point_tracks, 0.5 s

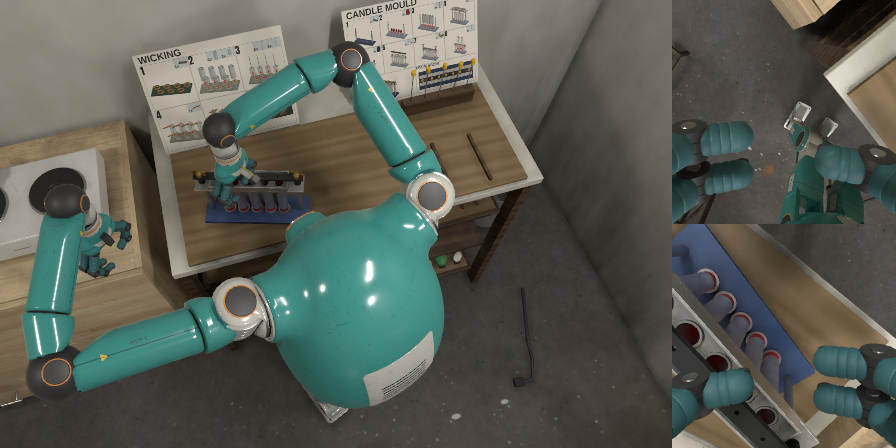R -235 -80 1297, 0 47 88, -56 73 -39, 31, tips 0 -25 129, 12 23 130, -12 23 130. L -488 72 1185, 1 47 88, 46 -79 41, 32, tips 0 25 129, 12 -24 131, -12 -24 131. Base. Camera 2193, -2 -47 -88
0: (229.3, 161.7, 1.192)
1: (244.6, 182.7, 1.307)
2: (231.4, 197.6, 1.287)
3: (0.000, -0.025, 0.129)
4: (0.012, 0.023, 0.130)
5: (-0.012, 0.023, 0.130)
10: (92.2, 230.8, 1.079)
11: (122.0, 246.0, 1.195)
12: (107.3, 265.0, 1.174)
13: (0.000, 0.025, 0.129)
14: (0.012, -0.024, 0.131)
15: (-0.012, -0.024, 0.131)
base: (0.000, 0.000, 0.000)

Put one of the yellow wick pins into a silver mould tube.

0: (276.9, 127.5, 1.234)
1: (287.1, 150.7, 1.350)
2: (276.3, 164.9, 1.330)
3: (0.000, -0.024, 0.130)
4: (0.012, 0.023, 0.131)
5: (-0.012, 0.023, 0.131)
10: (92.4, 230.6, 1.079)
11: (122.1, 245.9, 1.195)
12: (107.4, 264.8, 1.174)
13: (0.000, 0.026, 0.129)
15: (-0.012, -0.025, 0.131)
